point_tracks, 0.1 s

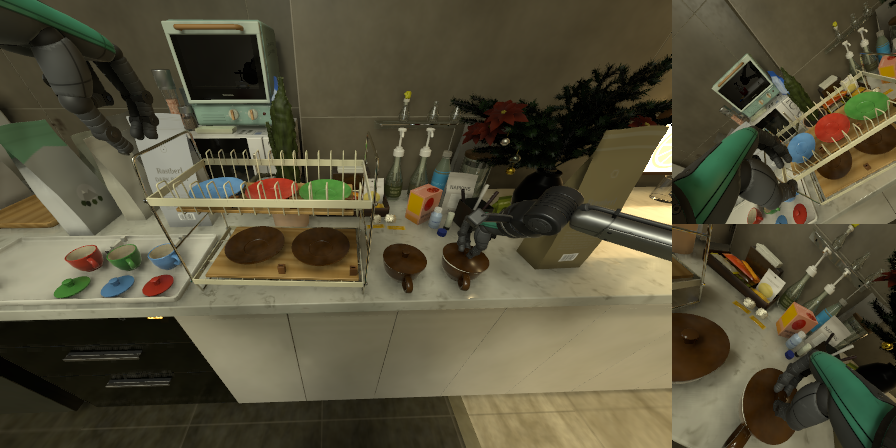R 327 64 557, 2 78 63, -2 -63 78, 9, tips 14 34 124, 23 56 125, 6 59 125, -10 43 55, -22 42 51. L -248 -108 272, -1 70 72, 0 72 -70, 23, tips 15 -28 125, 23 -66 126, 6 -66 125, -10 -40 66, -21 -39 60. Base. Head 0 30. Camera 469, 0 -81 -59
0: (486.2, 209.7, 0.482)
1: (469.2, 253.1, 0.546)
2: (463.7, 244.8, 0.569)
3: (0.014, 0.034, 0.124)
4: (0.023, 0.056, 0.125)
5: (0.006, 0.059, 0.125)
6: (-0.010, 0.043, 0.055)
7: (-0.022, 0.042, 0.051)
10: (37.0, -8.0, 0.186)
11: (118.8, 142.0, 0.257)
12: (141.4, 126.4, 0.287)
13: (0.015, -0.028, 0.125)
14: (0.023, -0.066, 0.126)
15: (0.006, -0.066, 0.125)
16: (-0.010, -0.040, 0.066)
17: (-0.021, -0.039, 0.060)
base: (0.000, 0.000, 0.000)
head: (0.001, 0.519)

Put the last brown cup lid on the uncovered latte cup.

0: (486.4, 210.1, 0.481)
1: (468.4, 252.2, 0.549)
2: (464.6, 246.3, 0.565)
3: (0.015, 0.040, 0.122)
4: (0.023, 0.054, 0.124)
5: (0.006, 0.055, 0.123)
6: (-0.010, 0.043, 0.056)
7: (-0.021, 0.041, 0.051)
15: (0.006, -0.067, 0.125)
head: (0.002, 0.521)
